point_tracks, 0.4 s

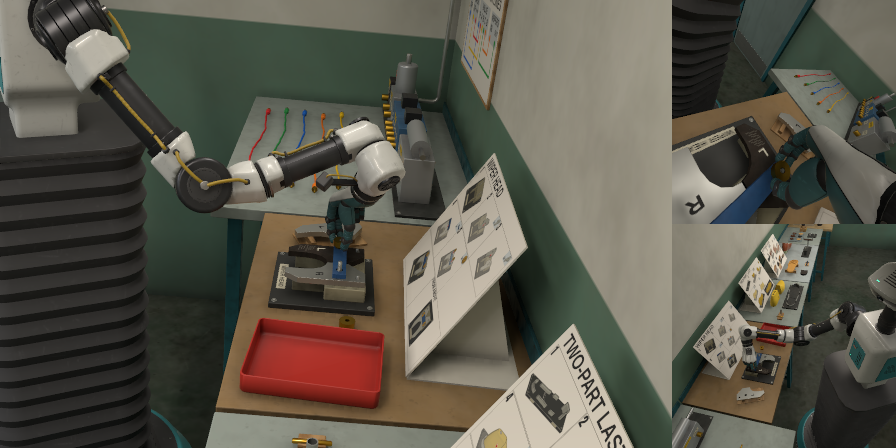R 10 32 1547, -8 90 42, -39 -42 82, 21, tips 16 29 124, 24 64 125, 6 65 125, -10 43 56, -22 42 51. Base. Camera 764, 9 -90 -42
0: (345.1, 183.9, 1.496)
1: (344.0, 243.8, 1.530)
2: (335.8, 234.8, 1.564)
3: (0.016, 0.029, 0.124)
4: (0.024, 0.064, 0.125)
5: (0.006, 0.065, 0.125)
6: (-0.010, 0.043, 0.056)
7: (-0.022, 0.042, 0.051)
base: (0.000, 0.000, 0.000)

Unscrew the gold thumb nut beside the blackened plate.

0: (346.5, 183.8, 1.498)
1: (341.2, 245.0, 1.524)
2: (340.1, 233.5, 1.571)
3: (0.016, 0.022, 0.124)
4: (0.023, 0.072, 0.125)
5: (0.006, 0.072, 0.125)
6: (-0.010, 0.043, 0.057)
